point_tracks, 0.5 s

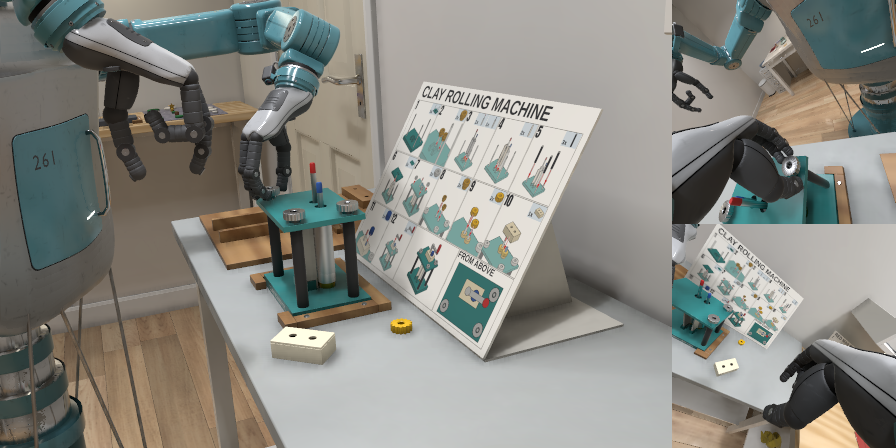R -159 -57 673, 8 95 30, 99 -10 6, 24, tips 15 19 125, 15 74 125, 6 43 74. L -92 -54 1024, 8 95 30, 56 -29 78, 31, tips 15 -25 124, 25 -70 126, 6 -71 126. Base. Camera 393, -8 -95 -29
0: (145.9, 30.6, 0.638)
1: (141.9, 164.3, 0.672)
2: (189.5, 159.8, 0.675)
3: (0.015, 0.019, 0.125)
4: (0.015, 0.074, 0.125)
5: (0.006, 0.043, 0.074)
10: (261.4, 101.3, 0.988)
11: (281.5, 180.8, 1.044)
12: (259.4, 189.7, 1.005)
13: (0.015, -0.025, 0.124)
14: (0.025, -0.070, 0.126)
15: (0.006, -0.071, 0.126)
base: (0.000, 0.000, 0.000)

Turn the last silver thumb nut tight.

0: (145.3, 30.5, 0.638)
1: (141.2, 164.2, 0.672)
2: (189.1, 159.8, 0.674)
5: (0.006, 0.044, 0.074)
10: (260.6, 100.8, 0.989)
11: (266.6, 180.8, 1.050)
12: (271.7, 189.1, 0.999)
13: (0.015, -0.023, 0.124)
14: (0.024, -0.072, 0.126)
